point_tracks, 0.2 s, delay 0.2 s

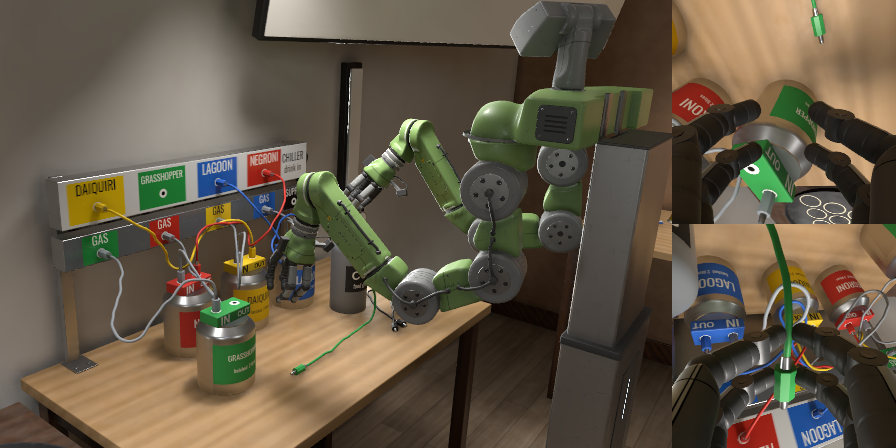R 35 -49 1642, -68 70 22, -32 -1 -95, 3, tips 19 -5 146, 18 13 149, -18 14 146, -18 -13 146. L -121 151 1413, -33 88 34, 47 47 -75, 34, tips 18 25 146, 18 -25 147, -18 -25 146, -18 25 147. Base. Camera 767, 4 -96 -28
0: (380.2, 171.5, 1.616)
1: (349.6, 204.4, 1.653)
2: (347.1, 204.1, 1.631)
3: (0.019, -0.005, 0.146)
4: (0.018, 0.013, 0.149)
5: (-0.018, 0.014, 0.146)
6: (-0.018, -0.013, 0.146)
10: (298.0, 243.6, 1.372)
11: (286.7, 296.4, 1.393)
12: (276.8, 283.3, 1.434)
13: (0.018, 0.025, 0.146)
14: (0.018, -0.025, 0.147)
15: (-0.018, -0.025, 0.146)
16: (-0.018, 0.025, 0.147)
base: (0.000, 0.000, 0.000)

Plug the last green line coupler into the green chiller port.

0: (380.3, 171.4, 1.616)
1: (349.5, 204.3, 1.651)
2: (347.3, 204.0, 1.632)
3: (0.019, 0.013, 0.138)
4: (0.018, -0.016, 0.133)
5: (-0.018, -0.009, 0.136)
6: (-0.018, 0.009, 0.136)
10: (306.2, 274.3, 1.438)
11: (311.0, 325.8, 1.455)
12: (294.8, 317.9, 1.489)
13: (0.018, 0.024, 0.146)
16: (-0.018, 0.025, 0.146)
